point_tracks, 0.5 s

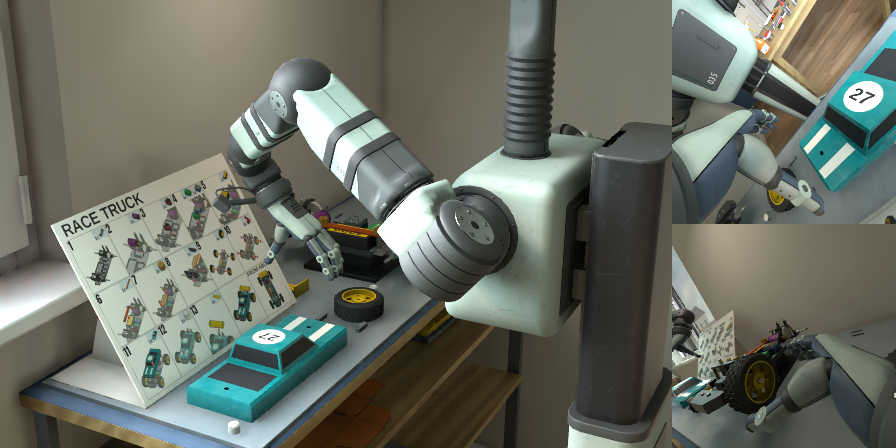R 215 -17 2014, -52 45 -72, -85 -32 41, 81, tips 12 -16 100, 17 96 100, 3 95 102, -11 96 99. L -59 73 1627, 2 91 40, -86 -19 47, 81, tips 13 21 98, 17 -101 98, 3 -101 99, -11 -101 96. Base. Camera 772, -1 -94 -35
0: (467.6, 189.1, 2.101)
1: (464.9, 222.8, 1.993)
2: (420.0, 206.8, 2.035)
3: (0.012, -0.016, 0.100)
4: (0.017, 0.096, 0.100)
5: (0.003, 0.095, 0.102)
6: (-0.011, 0.096, 0.099)
10: (296.0, 200.0, 1.579)
11: (272.7, 261.8, 1.651)
12: (325.1, 274.9, 1.604)
13: (0.013, 0.021, 0.098)
14: (0.017, -0.101, 0.098)
15: (0.003, -0.101, 0.099)
16: (-0.011, -0.101, 0.096)
base: (0.000, 0.000, 0.000)

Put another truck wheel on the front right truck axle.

0: (467.6, 189.1, 2.101)
1: (464.9, 222.9, 1.993)
2: (420.0, 206.8, 2.035)
5: (0.003, 0.096, 0.102)
10: (321.9, 200.6, 1.605)
11: (292.2, 262.1, 1.669)
12: (352.0, 267.2, 1.656)
13: (0.013, 0.017, 0.099)
14: (0.017, -0.096, 0.100)
15: (0.003, -0.097, 0.100)
16: (-0.011, -0.099, 0.096)
